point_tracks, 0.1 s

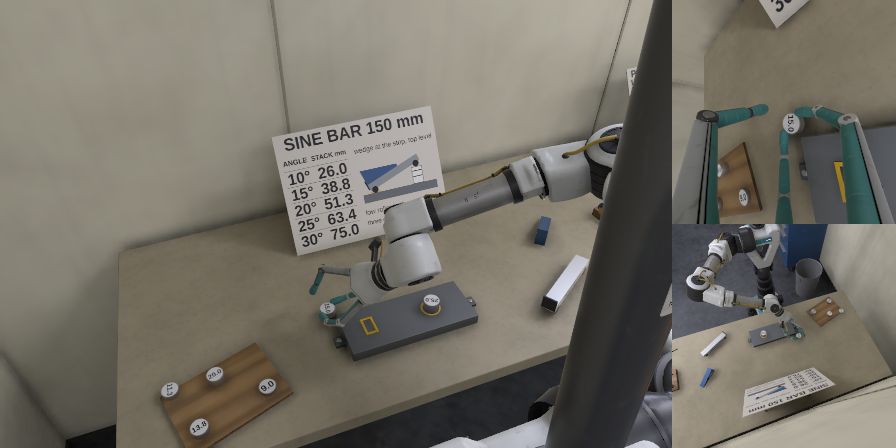R -24 171 1098, -55 37 75, 66 75 12, 43, tips 0 -34 200, 21 14 200, -21 13 200. Camera 853, -6 -78 -62
0: (356.1, 287.2, 1.008)
1: (314.1, 291.6, 1.094)
2: (333.3, 312.8, 1.101)
3: (0.000, -0.034, 0.200)
4: (0.021, 0.014, 0.200)
5: (-0.021, 0.013, 0.200)

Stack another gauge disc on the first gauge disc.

0: (375.3, 273.7, 0.986)
1: (332.5, 283.1, 1.070)
2: (347.5, 299.2, 1.077)
4: (0.012, 0.012, 0.198)
5: (-0.013, 0.011, 0.198)
